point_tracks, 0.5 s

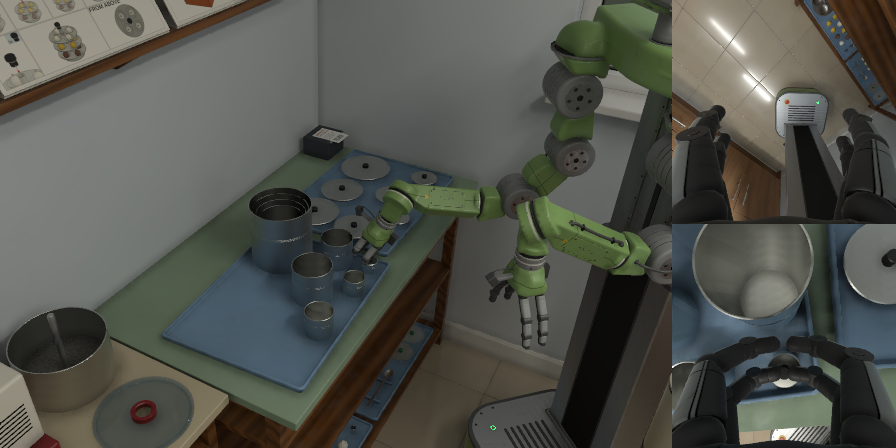R 80 90 1876, -35 63 69, 55 -46 70, 6, tips 19 -11 131, 18 11 130, -18 11 131, -18 -11 131. L 387 200 1402, -1 83 56, -27 -54 80, 126, tips 18 74 147, 18 -74 147, -18 -74 147, -18 74 147. Base. Camera 1177, 1 -83 -56
0: (379.6, 228.1, 1.793)
1: (360.6, 256.5, 1.867)
2: (365.2, 252.1, 1.885)
3: (0.019, -0.011, 0.131)
4: (0.018, 0.011, 0.130)
5: (-0.018, 0.011, 0.131)
6: (-0.018, -0.011, 0.131)
10: (525.3, 272.5, 1.334)
11: (499.7, 295.0, 1.460)
12: (532.9, 339.9, 1.344)
13: (0.018, 0.074, 0.147)
14: (0.018, -0.074, 0.147)
15: (-0.018, -0.074, 0.147)
16: (-0.018, 0.074, 0.147)
base: (0.000, 0.000, 0.000)

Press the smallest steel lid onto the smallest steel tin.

0: (379.7, 228.2, 1.793)
1: (361.2, 256.1, 1.869)
2: (364.8, 252.6, 1.883)
3: (0.019, -0.007, 0.129)
4: (0.018, 0.006, 0.129)
5: (-0.018, 0.007, 0.129)
6: (-0.018, -0.007, 0.129)
10: (524.3, 272.6, 1.335)
11: (499.0, 295.0, 1.460)
12: (532.1, 340.0, 1.344)
